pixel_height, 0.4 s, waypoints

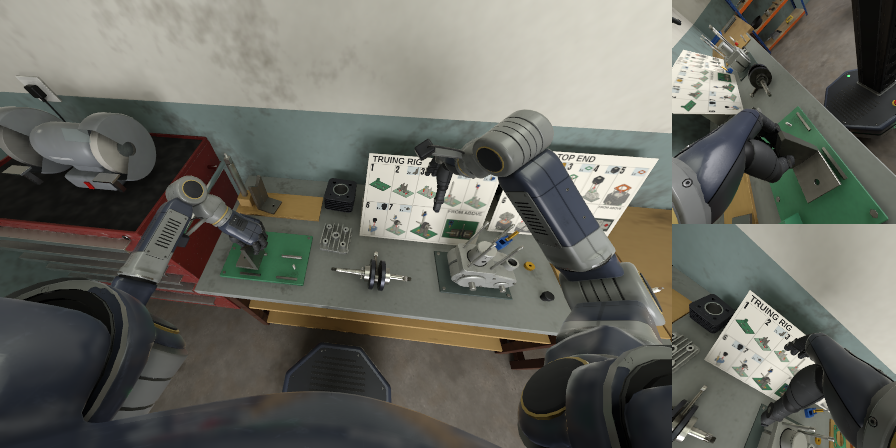R 238 400 380, 0 100 0, 11 0 99, 96, tips 15 -12 123, 21 106 124, 4 106 125, -13 107 122, -28 104 102. L -250 601 320, -6 100 2, -98 -6 21, 7, tips 15 -33 123, 21 -56 126, 4 -55 125, -13 -55 122, -28 -54 109. Base. Camera 729, 0 82 57, 100 0 0

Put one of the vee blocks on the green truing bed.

R433188329500500500500 L253250121503498501493t503466483i499525487m501508496r500502499l500499500 B500500500
